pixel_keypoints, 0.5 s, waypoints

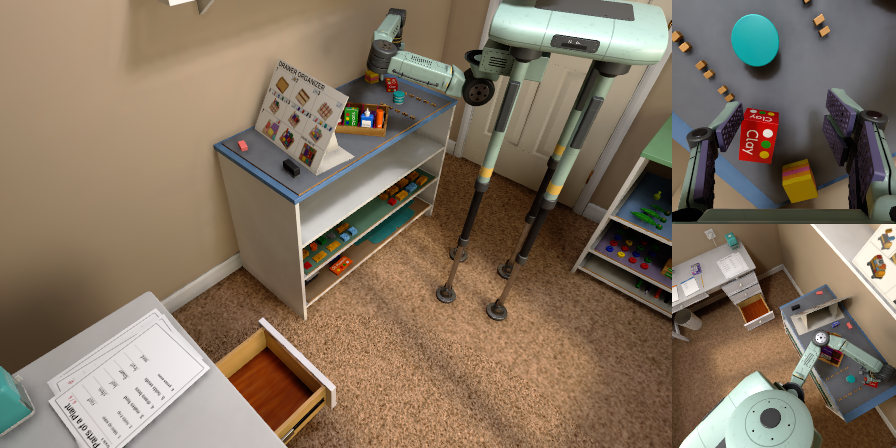R 249 -683 1919, -2 73 68, -98 13 -17, 76. Base. Camera 1695, 1 -72 -69

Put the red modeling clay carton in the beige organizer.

R557240547565277542545278549 B500500500
